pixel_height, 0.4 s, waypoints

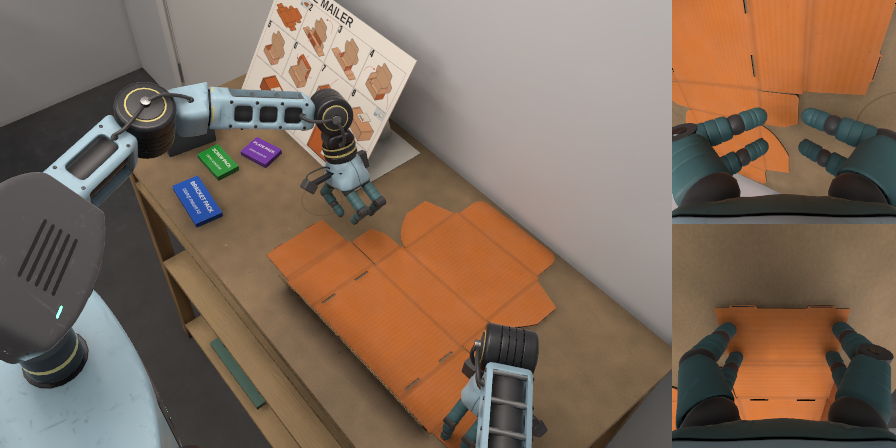R 223 1003 426, 0 100 1, -76 0 -65, 100, tips 19 -58 131, 19 58 131, -19 58 131, -19 -58 132. L 35 956 798, 22 93 -31, -57 38 73, 29, tips 19 23 109, 19 -22 109, -19 -24 110, -19 23 109. Base. Camera 1018, 0 77 64, 100 0 0

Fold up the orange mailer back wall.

R478422003499499500496t499501500i500498501m500501501r500500499 L363229029501502499501t500500500i500500500m500500500r500500500 B500500500
